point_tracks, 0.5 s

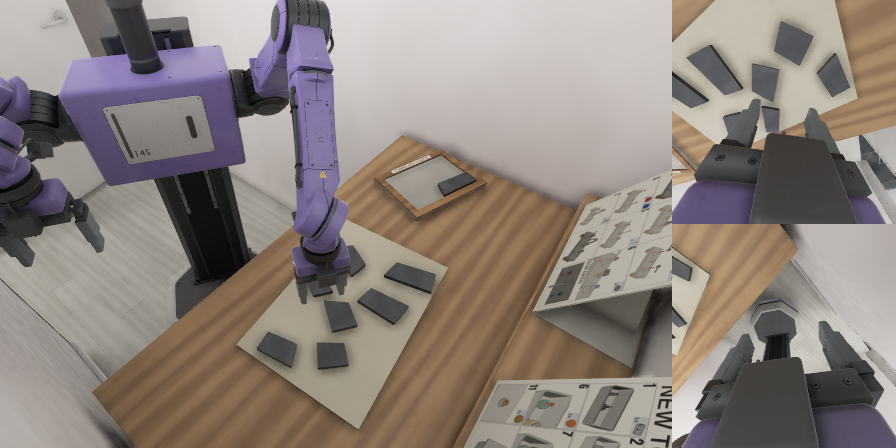R -443 40 623, -2 68 73, -95 20 -22, 94. L -29 131 756, -2 68 73, -96 20 -21, 65. Base. Camera 1564, 2 -68 -73
0: (18.6, 193.3, 0.535)
1: (100.0, 240.2, 0.635)
2: (22.0, 255.6, 0.611)
10: (319.9, 251.3, 0.668)
11: (299.4, 294.7, 0.747)
12: (341.1, 284.6, 0.765)
base: (0.000, 0.000, 0.000)

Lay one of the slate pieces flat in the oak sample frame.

10: (340.7, 272.1, 0.755)
11: (320.5, 309.1, 0.834)
12: (357.5, 299.6, 0.852)
base: (0.000, 0.000, -0.001)
